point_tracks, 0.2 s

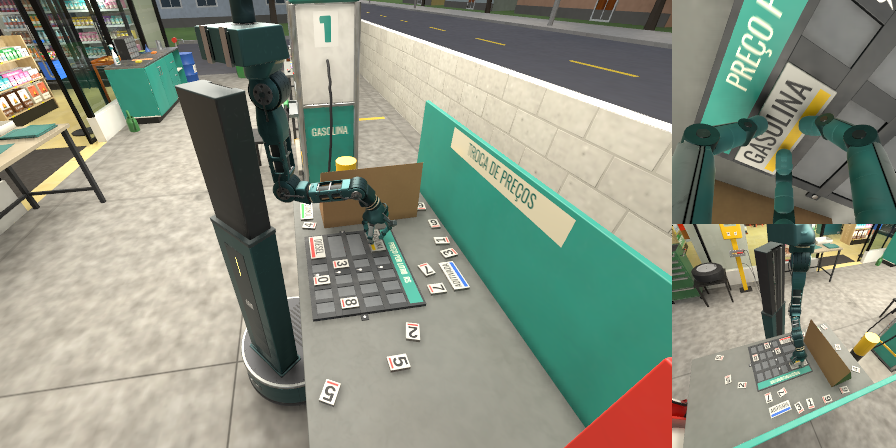R 151 53 1239, 2 80 60, -99 10 -10, 36, tips 0 -28 151, 23 13 151, -22 13 152. Base. Camera 819, -2 -80 -60
0: (374.6, 211.5, 1.167)
1: (379.8, 235.5, 1.242)
2: (366.0, 237.0, 1.236)
3: (0.000, -0.028, 0.151)
4: (0.023, 0.013, 0.151)
5: (-0.022, 0.013, 0.152)
base: (0.000, 0.000, 0.000)

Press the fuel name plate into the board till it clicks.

0: (374.1, 214.5, 1.176)
1: (380.2, 238.0, 1.251)
2: (364.8, 239.7, 1.245)
3: (0.000, -0.030, 0.152)
4: (0.026, 0.015, 0.152)
5: (-0.026, 0.015, 0.153)
